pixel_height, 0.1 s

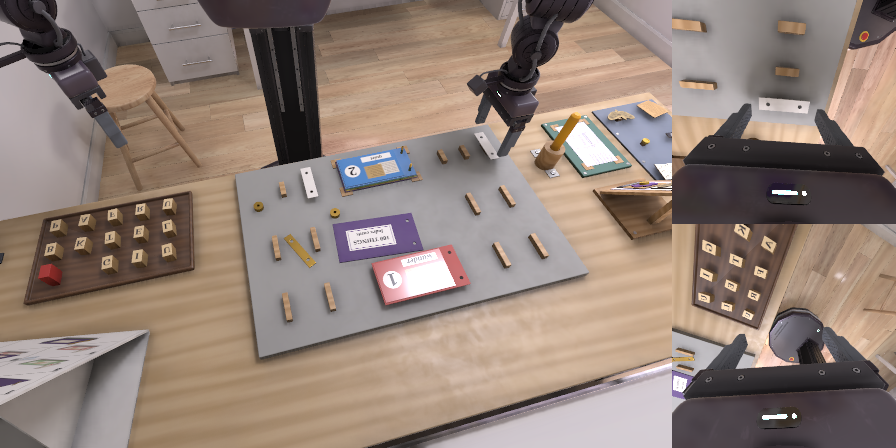R -422 445 509, 0 100 0, -67 0 74, 110. L 324 566 591, 0 100 0, -25 0 97, 92. Base. Camera 629, -2 84 54, 100 2 0

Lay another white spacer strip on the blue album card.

R103121184500500500500 L488139046 B500500500
